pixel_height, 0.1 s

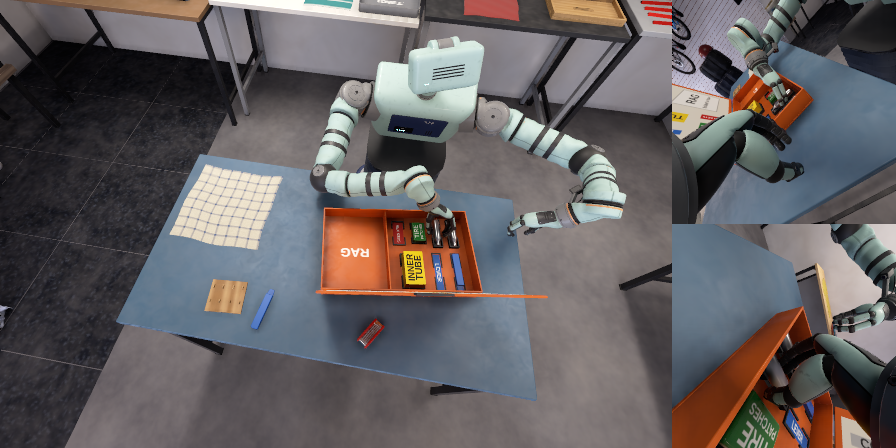R 327 859 460, -1 91 -40, 100 0 -3, 32, tips 13 18 105, 18 64 105, 3 62 106. L 539 789 425, 0 100 1, 100 0 -6, 29, tips 12 -19 105, 18 -60 105, 3 -60 105. Base. Camera 879, 2 87 49, 100 -2 0

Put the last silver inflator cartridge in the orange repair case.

R437229031500500500499t500500500i500499500m500499500 L519231089500500500499t500500500i500500500m500500500
